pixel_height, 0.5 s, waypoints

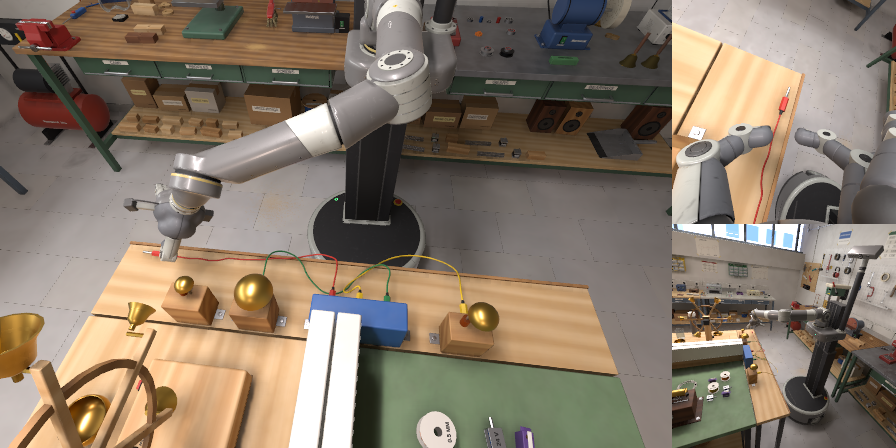R -415 654 459, -58 81 10, -12 -20 97, 26, tips 0 -26 158, 30 124 157, 0 24 160, -30 125 157. Base. Camera 760, -1 80 60, 100 1 0

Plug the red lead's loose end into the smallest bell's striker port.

R154244049489534497499t500501499i500500500m500501499r500499500 B500500500
